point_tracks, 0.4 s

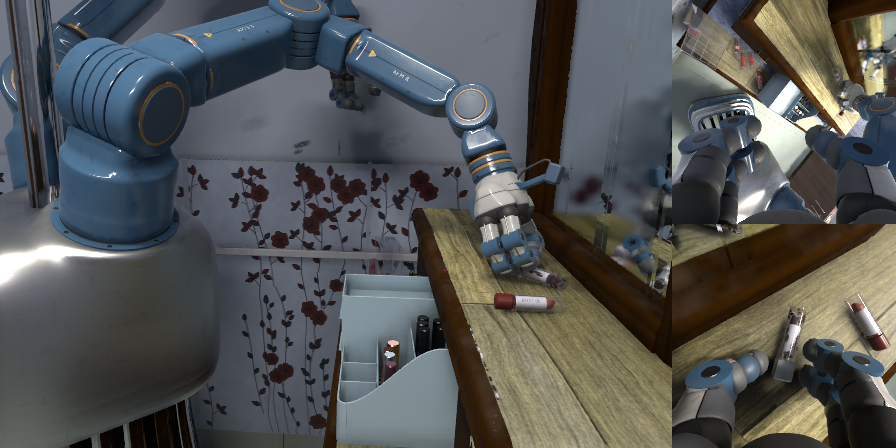R 252 45 754, 26 94 -23, -65 -1 -76, 30, tips 0 -26 115, 15 26 117, -15 26 117. L 50 -248 1062, 24 95 -21, 63 -31 -71, 39, tips 0 32 116, 15 -30 117, -15 -30 117. Camera 473, 2 -97 -25
0: (493.0, 174.4, 0.782)
1: (528.9, 255.4, 0.773)
2: (514.3, 256.7, 0.735)
3: (0.000, -0.026, 0.115)
4: (0.015, 0.026, 0.117)
5: (-0.015, 0.026, 0.117)
10: (345.8, 36.9, 1.087)
11: (371.5, 84.7, 1.041)
12: (351.0, 99.7, 1.084)
13: (0.000, 0.032, 0.116)
14: (0.015, -0.030, 0.117)
15: (-0.015, -0.030, 0.117)

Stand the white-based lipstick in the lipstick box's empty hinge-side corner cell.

0: (493.2, 175.7, 0.782)
1: (528.2, 256.9, 0.771)
2: (514.4, 258.0, 0.736)
3: (0.000, -0.022, 0.116)
4: (0.015, 0.035, 0.117)
5: (-0.015, 0.019, 0.117)
10: (346.0, 37.0, 1.087)
11: (371.8, 84.8, 1.041)
12: (351.2, 99.8, 1.084)
